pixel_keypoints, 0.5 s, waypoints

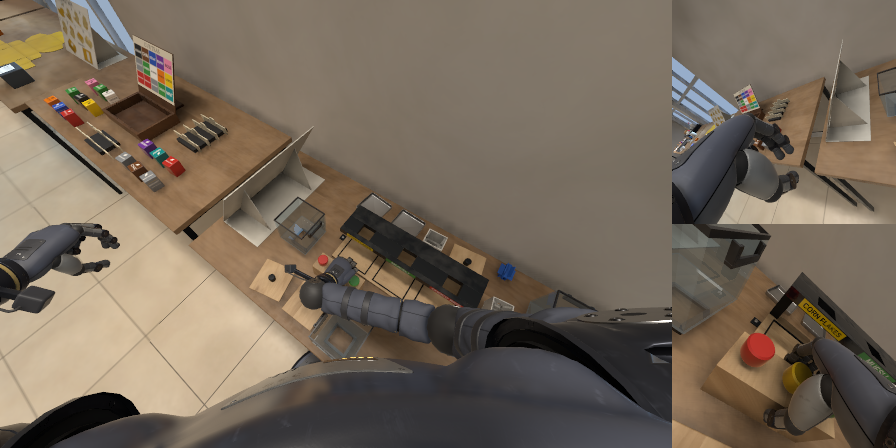R 8 167 825, 8 42 90, 56 -77 31, 54, tips 16 11 124, 20 80 125, 3 80 125, -13 81 121, -28 83 109. L -462 59 498, 0 28 96, -1 96 -28, 22, tips 15 -28 124, 24 -65 125, 7 -65 125, -10 -40 66, -22 -39 59. Base. Camera 1593, 0 -52 -85

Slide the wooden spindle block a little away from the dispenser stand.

R498557488496583493506561487t501542488i500476495m500487497r501493499l500496500 L201523499267556501273529498t500500500i500500500m500500500r500500500l500500500 B500500500
